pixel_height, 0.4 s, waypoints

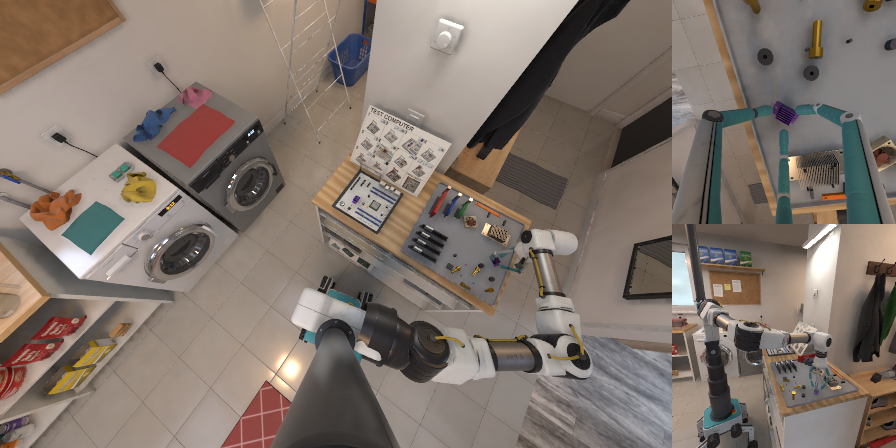R 743 1024 217, 0 100 0, -28 0 96, 40, tips 0 -27 199, 23 13 199, -23 13 199. Base. Camera 1060, -1 93 36, 100 1 0

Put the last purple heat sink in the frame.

R496260024500500500501t500499500i499499500m500500500 B500500500
